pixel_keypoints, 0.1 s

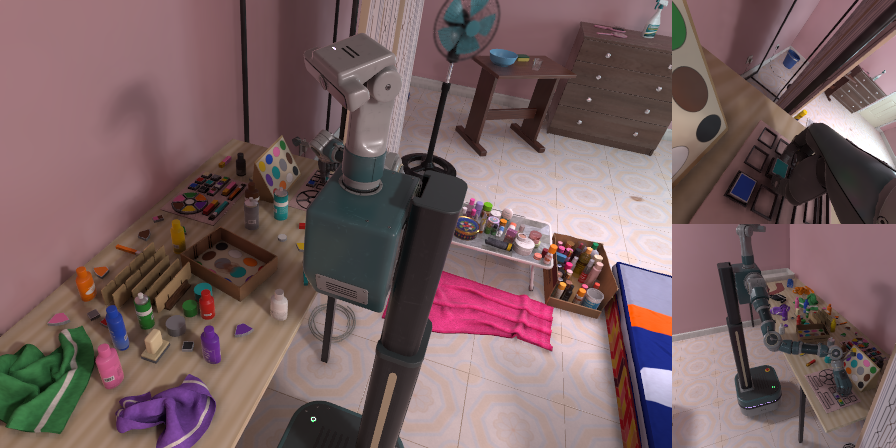R -39 -173 1789, -8 79 61, 33 -55 76, 10, tips 15 30 124, 15 65 125, 7 45 64, -10 43 57, -22 41 52. Base. Camera 988, 9 -79 -61

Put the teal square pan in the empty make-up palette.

R491388501487432503489428498t501506499i501494499m500500500r500500500l500500500 B500500500
